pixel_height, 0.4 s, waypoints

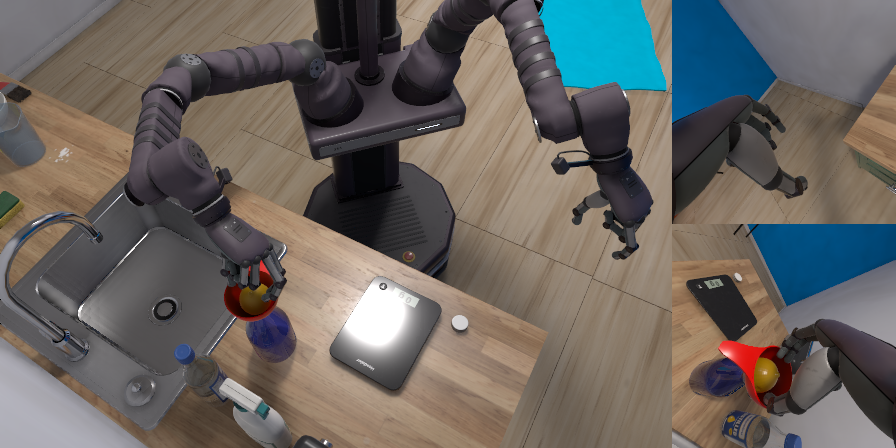R -229 847 446, -14 92 -37, 93 -1 -38, 58, tips 15 6 139, 24 78 141, 7 79 140, -9 32 70, -22 32 62. L 408 877 536, -5 100 -1, -56 -2 83, 50, tips 15 4 140, 15 -88 140, 7 -35 79, -9 -32 70, -23 -32 62. Camera 1109, -7 83 56, 100 9 0

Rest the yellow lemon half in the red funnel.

R247281278500500500499t500500500i500499500m500499500r500500500l500500501 L596235232500500500501t500500500i500499500m500500500r500500499l500500499
